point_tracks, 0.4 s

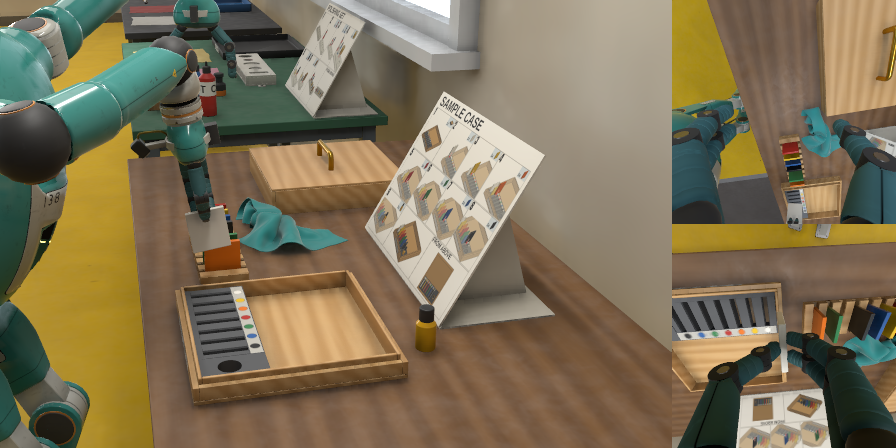R -204 -23 1359, 13 88 45, -24 -41 88, 3, tips 0 -11 145, 12 9 146, -12 9 146. L -272 -306 1770, 0 93 36, 100 -1 1, 110, tips 0 64 146, 12 -63 146, -12 -63 146. Base. Camera 638, 0 -93 -36
0: (186.4, 135.4, 1.305)
1: (203.1, 210.9, 1.349)
2: (201.5, 205.0, 1.369)
3: (0.000, -0.011, 0.145)
4: (0.012, 0.009, 0.146)
5: (-0.012, 0.009, 0.146)
10: (195.4, 8.8, 1.727)
11: (231.5, 69.7, 1.771)
12: (166.6, 70.2, 1.770)
13: (0.000, 0.064, 0.146)
14: (0.012, -0.063, 0.146)
15: (-0.012, -0.063, 0.146)
base: (0.000, 0.000, 0.000)

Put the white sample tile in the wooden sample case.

0: (184.9, 171.9, 1.298)
1: (202.9, 245.9, 1.344)
2: (201.4, 240.3, 1.361)
3: (0.000, 0.005, 0.137)
4: (0.012, -0.003, 0.141)
5: (-0.012, -0.003, 0.141)
10: (195.4, 8.8, 1.727)
11: (231.6, 69.7, 1.771)
12: (166.6, 70.1, 1.770)
13: (0.000, 0.064, 0.145)
